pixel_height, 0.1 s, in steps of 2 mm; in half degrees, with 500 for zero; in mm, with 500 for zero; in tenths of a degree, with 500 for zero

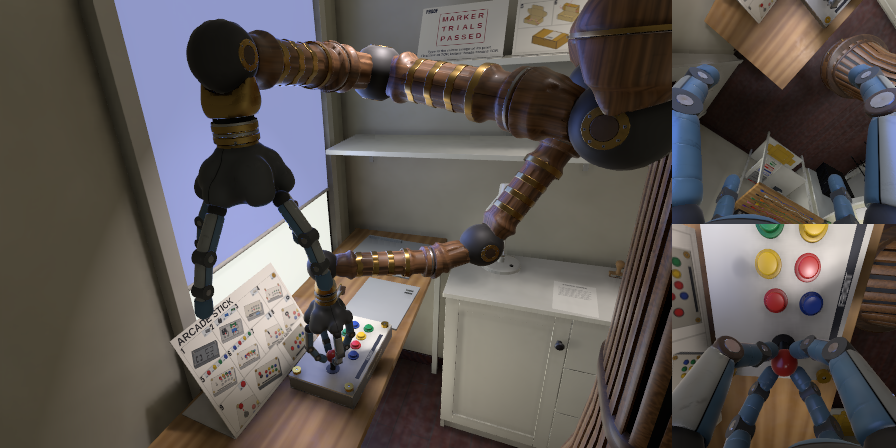R -67 766 869, 1 100 0, 40 0 -92, 29, tips 0 -23 179, 24 -1 179, 0 25 178, -24 1 179. L -133 273 505, 0 100 0, 47 0 88, 195, tips 0 110 179, 110 0 179, 0 -110 179, -110 0 179. Base. Camera 1722, -3 39 92, 100 7 0

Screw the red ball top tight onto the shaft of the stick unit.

R331353478500532500484t500512494i481501490m500483492r519499491 L258264725500500500500 B500500500
